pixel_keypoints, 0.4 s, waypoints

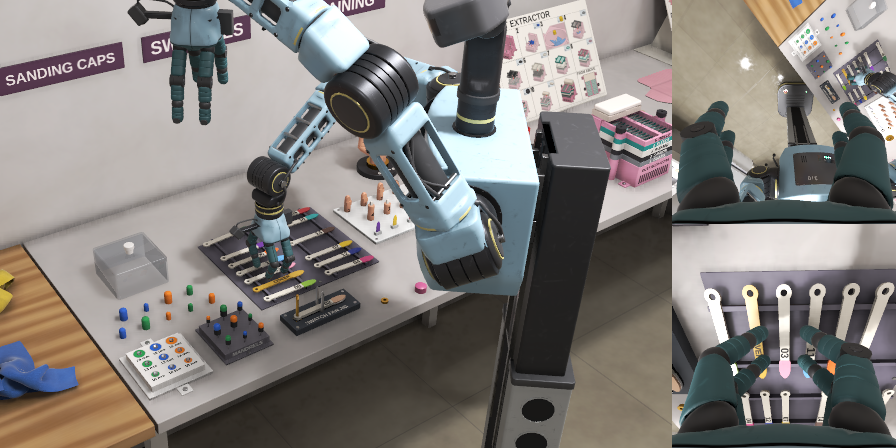R -141 88 1934, -3 83 55, -58 -46 67, 32, tips 19 -24 131, 19 24 131, -19 24 131, -19 -24 131. L -190 -183 1264, -3 84 55, 8 -54 84, 112, tips 19 66 131, 19 -66 131, -19 -66 131, -19 66 131. Base. Camera 1168, 3 -84 -55

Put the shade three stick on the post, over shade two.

R432499506438574507428560504t500505499i500493499m500494499r500507499 L360182500374276500355335500 B500500500
